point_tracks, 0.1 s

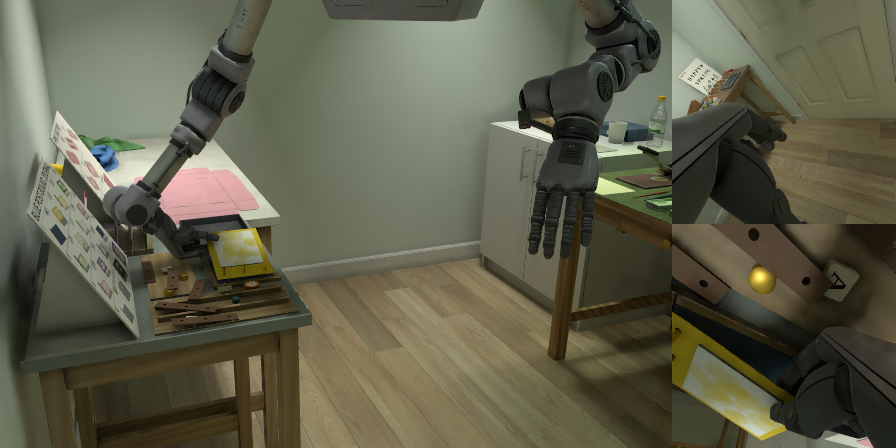R -285 39 1505, 94 -7 34, -14 82 56, 0, tips 14 40 124, 21 55 125, 5 55 125, -12 43 56, -28 40 51. L 309 15 942, 0 94 33, 43 -30 85, 96, tips 15 12 123, 26 -105 124, 5 -106 125, -16 -106 122, -40 -102 103. Base. Camera 595, 0 -94 -33
0: (159.4, 244.0, 1.464)
1: (212.6, 236.4, 1.500)
2: (212.3, 243.3, 1.511)
3: (0.014, 0.040, 0.124)
4: (0.021, 0.055, 0.125)
5: (0.005, 0.055, 0.125)
6: (-0.012, 0.043, 0.056)
7: (-0.028, 0.040, 0.051)
10: (556.4, 152.4, 0.902)
11: (552.6, 221.2, 0.992)
12: (540.7, 246.3, 0.893)
13: (0.015, 0.012, 0.123)
14: (0.026, -0.105, 0.124)
15: (0.005, -0.106, 0.125)
16: (-0.016, -0.106, 0.122)
17: (-0.040, -0.102, 0.103)
base: (0.000, 0.000, 0.000)

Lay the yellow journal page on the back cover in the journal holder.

0: (160.0, 241.6, 1.458)
1: (213.5, 237.9, 1.499)
2: (212.2, 244.9, 1.511)
4: (0.021, 0.056, 0.125)
5: (0.005, 0.056, 0.125)
6: (-0.012, 0.042, 0.056)
10: (556.5, 152.4, 0.902)
11: (552.7, 221.1, 0.992)
12: (540.7, 246.3, 0.893)
